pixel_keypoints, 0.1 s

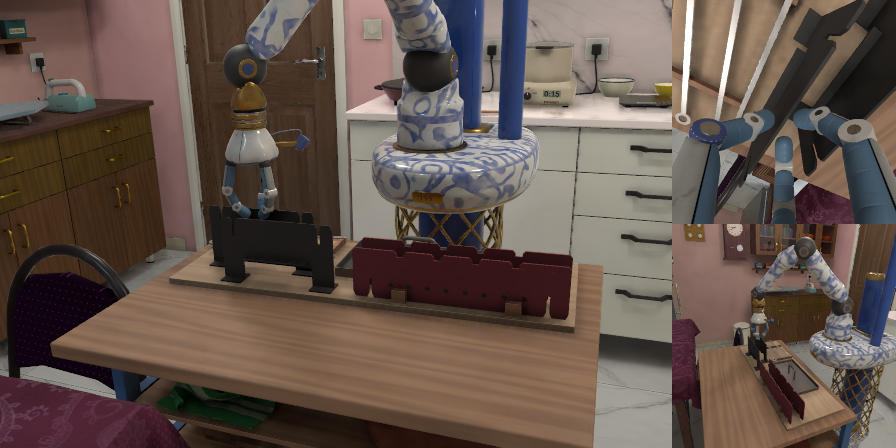R -143 -27 1213, 4 95 32, -35 31 -88, 22, tips 0 -19 146, 16 9 146, -16 9 147. Base. Camera 482, -4 -95 -32

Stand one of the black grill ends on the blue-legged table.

R416390503426481505415492501t500500500i500500500m500500500
